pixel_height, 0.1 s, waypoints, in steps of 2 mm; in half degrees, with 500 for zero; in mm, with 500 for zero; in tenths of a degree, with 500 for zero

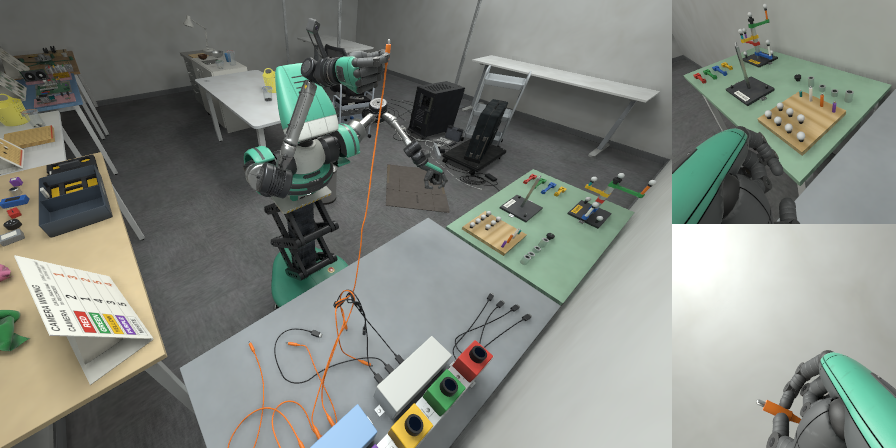R 125 141 706, 96 -27 -8, -8 0 -100, 0, tips 19 35 107, 20 54 108, 7 45 62, -10 43 56, -22 42 51. L 484 758 1078, 10 88 -47, -98 0 -20, 14, tips 17 -27 107, 17 -68 108, 6 -43 74, -10 -40 66, -21 -39 59. Base. Camera 1748, 2 68 74, 100 -2 0

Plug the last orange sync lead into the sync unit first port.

R390052807500501500500t502510495i501489493m500500500r500500500l501499500 L434189495500500500501t499500499i500500500m500499499r500500500l500500500 B500500501
